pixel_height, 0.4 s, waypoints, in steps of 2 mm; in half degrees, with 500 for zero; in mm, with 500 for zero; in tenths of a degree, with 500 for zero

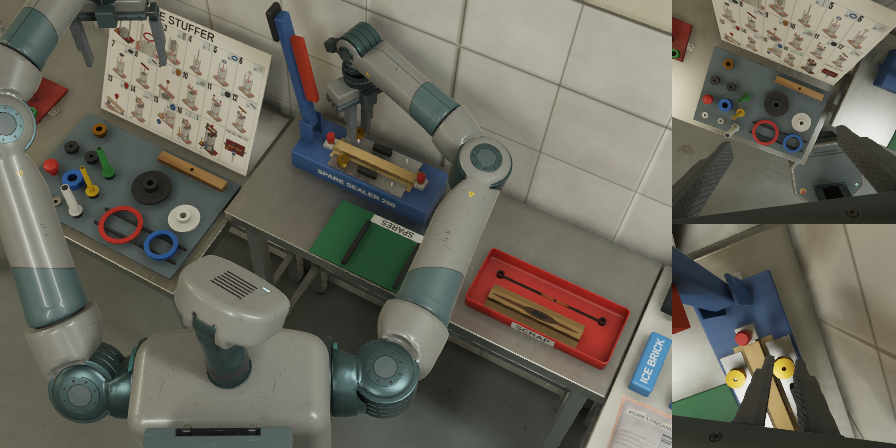R 24 1526 1204, 0 100 0, 85 0 53, 24. L -417 1255 1168, 0 100 0, 100 0 1, 128. Base. Camera 2447, -1 85 53, 100 2 0

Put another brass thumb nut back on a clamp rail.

R357129460501498500492 L125057596 B500500500
